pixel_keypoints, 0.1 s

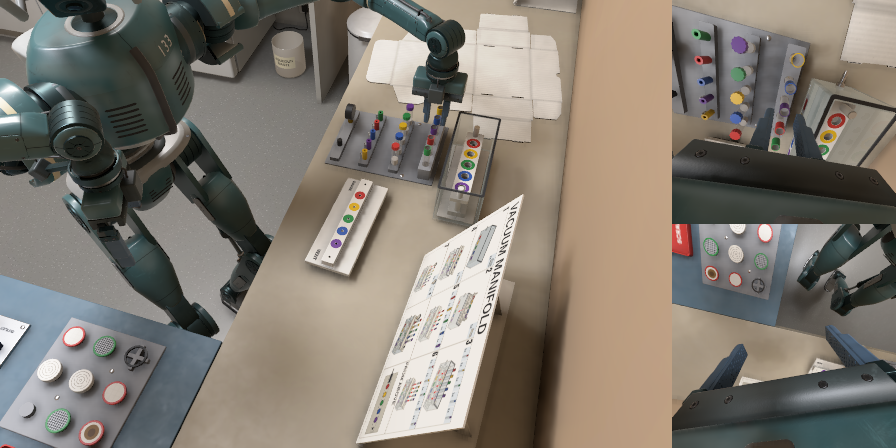R -328 8 876, 3 62 79, -15 -78 61, 110. L 230 -246 1282, 4 61 79, 95 23 -22, 28. Base. Camera 992, -4 -61 -79

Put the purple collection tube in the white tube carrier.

R266429500 L603283506608348506587343506 B500500500
